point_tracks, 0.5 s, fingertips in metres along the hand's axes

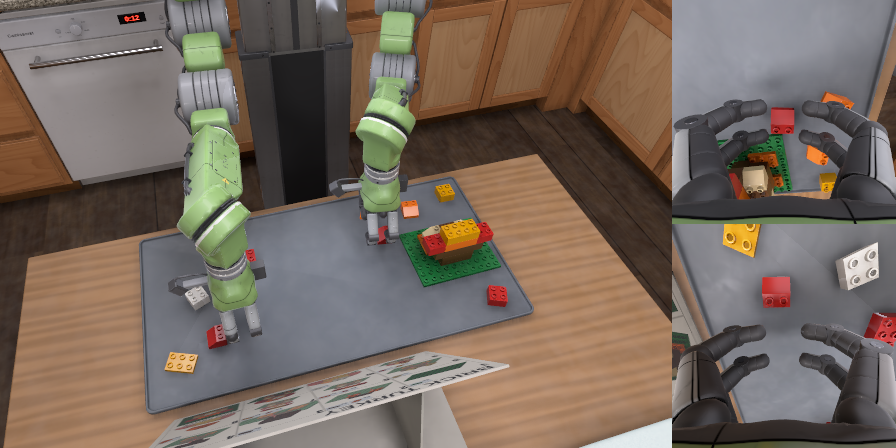R -160 156 864, 0 64 77, -28 -74 61, 34, tips 18 -25 131, 18 25 131, -18 25 131, -18 -25 131. L 79 8 1002, 0 64 77, -12 -76 64, 34, tips 18 25 131, 18 -25 130, -18 -25 130, -18 25 131. Base. Camera 806, 0 -65 -76
0: (229.4, 275.2, 0.771)
1: (243.5, 328.8, 0.847)
2: (238.1, 301.7, 0.880)
3 thumb: (0.018, -0.025, 0.131)
4 index: (0.018, 0.025, 0.131)
5 middle: (-0.018, 0.025, 0.131)
6 ring: (-0.018, -0.025, 0.131)
10: (379.1, 184.0, 0.910)
11: (372.7, 216.5, 1.020)
12: (377.5, 237.6, 0.985)
13 thumb: (0.018, 0.025, 0.131)
14 index: (0.018, -0.025, 0.130)
15 middle: (-0.018, -0.025, 0.130)
16 ring: (-0.018, 0.025, 0.131)
base: (0.000, 0.000, 0.000)

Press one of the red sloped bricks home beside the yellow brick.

0: (186.4, 292.9, 0.764)
1: (203.8, 345.8, 0.839)
2: (199.8, 317.8, 0.872)
3 thumb: (0.018, -0.025, 0.130)
10: (379.3, 184.2, 0.910)
11: (372.7, 216.7, 1.019)
12: (377.5, 237.9, 0.984)
13 thumb: (0.018, 0.025, 0.130)
14 index: (0.018, -0.025, 0.131)
15 middle: (-0.018, -0.025, 0.131)
